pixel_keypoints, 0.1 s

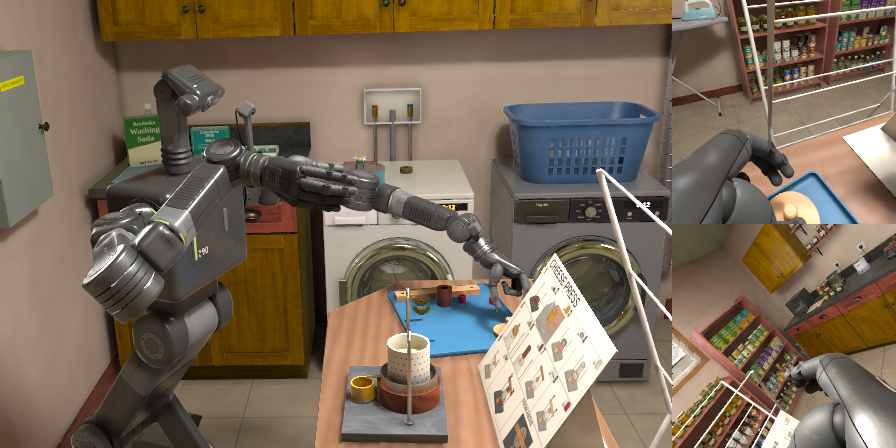R 13 -82 1324, 98 6 19, 17 28 -95, 96, tips 15 -12 123, 21 106 124, 4 106 125, -13 107 122, -28 104 102. L 417 194 1848, -2 97 -24, -99 1 10, 39, tips 15 -20 124, 23 -73 126, 6 -73 125, -10 -40 66, -21 -39 60. Base. Camera 874, -3 -95 -32

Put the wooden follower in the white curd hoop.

R438419500501417500513439500 L670548500661621500682621501t500498500i500502500m500502500r500500500l501500501
